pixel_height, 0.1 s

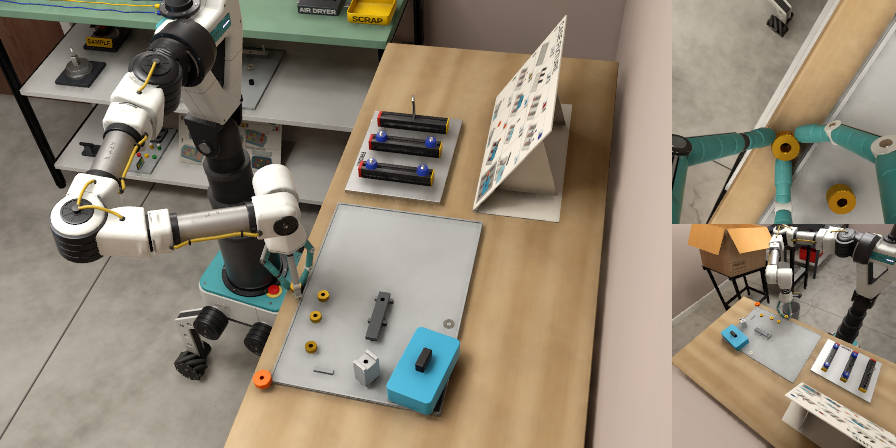R -217 1362 1118, 0 100 0, 96 0 -27, 20, tips 0 -15 199, 16 8 200, -15 8 200. Base. Camera 1375, -7 72 69, 100 9 0

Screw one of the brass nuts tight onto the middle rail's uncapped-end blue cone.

R294286013500500500484t500514495i478489491m521488491 B500500500
